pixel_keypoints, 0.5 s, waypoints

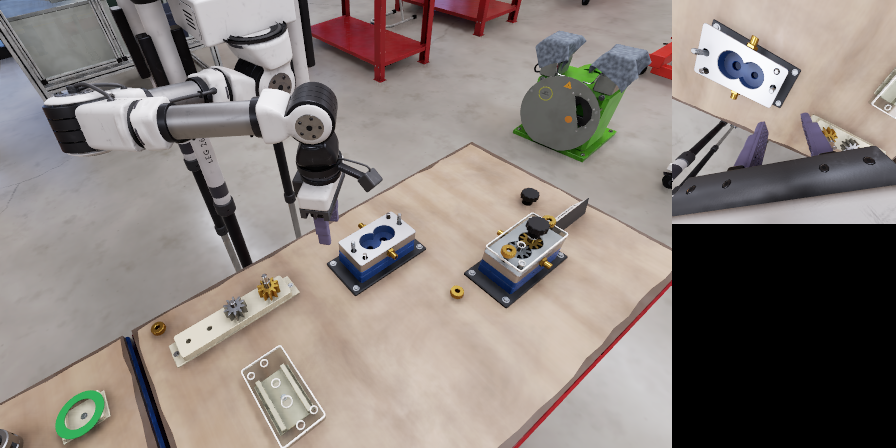R -13 4 661, 9 69 72, -23 72 -65, 47. Base. Camera 615, -7 -69 -72

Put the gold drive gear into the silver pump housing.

R417478484445540469422562505 B500500500
